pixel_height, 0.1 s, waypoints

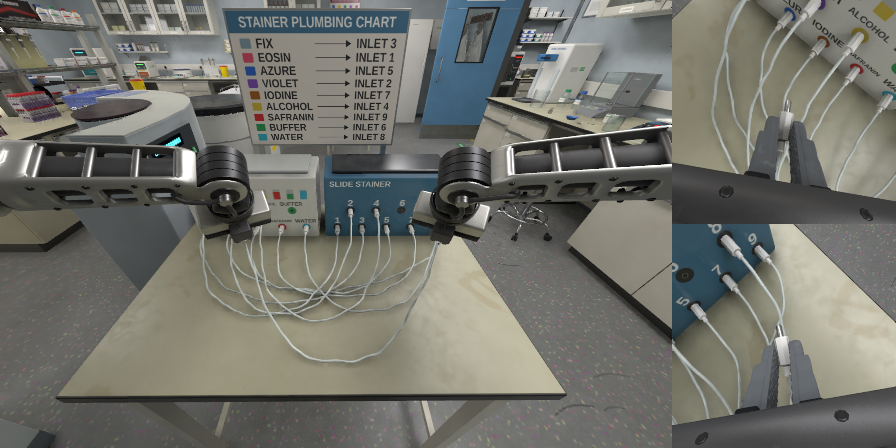R 219 315 371, 24 87 44, 87 0 -49, 12. L -198 315 375, -24 87 44, 89 1 46, 12. Base. Head 0 37. Camera 462, 0 60 80, 100 0 0

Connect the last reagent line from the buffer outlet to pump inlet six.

R428227145500482500488 L259227144500518499488 B501500500 E505500
